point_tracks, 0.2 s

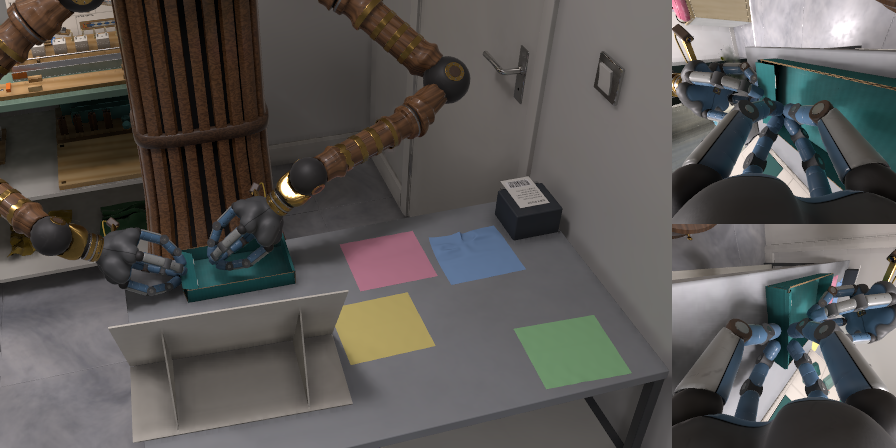R -357 105 1883, 82 28 49, 54 -10 -84, 20, tips 0 -20 179, 20 0 179, 1 20 179, -20 -1 179. L -264 75 1894, -73 63 27, 28 -9 96, 4, tips 0 12 178, 15 1 179, 1 -12 179, -14 -1 179. Base. Camera 1296, -1 -78 -62
0: (124.3, 255.8, 1.824)
1: (171.8, 270.5, 1.899)
2: (178.6, 269.5, 1.866)
3: (0.000, -0.020, 0.179)
4: (0.020, 0.000, 0.179)
5: (0.001, 0.020, 0.179)
6: (-0.020, -0.001, 0.179)
10: (254.9, 222.7, 1.861)
11: (219.8, 255.8, 1.905)
12: (215.4, 257.1, 1.883)
13: (0.000, 0.012, 0.178)
14: (0.015, 0.001, 0.179)
15: (0.001, -0.012, 0.179)
16: (-0.014, -0.001, 0.179)
base: (0.000, 0.000, 0.000)

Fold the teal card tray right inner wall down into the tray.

0: (126.2, 258.5, 1.829)
1: (174.3, 273.2, 1.900)
2: (178.7, 272.6, 1.879)
4: (0.011, -0.007, 0.175)
5: (-0.008, 0.012, 0.175)
6: (-0.018, 0.005, 0.178)
10: (252.5, 224.5, 1.863)
11: (214.5, 256.3, 1.900)
12: (211.1, 257.2, 1.880)
13: (0.000, 0.008, 0.179)
14: (0.009, 0.000, 0.179)
15: (0.000, -0.007, 0.179)
16: (-0.009, 0.000, 0.179)
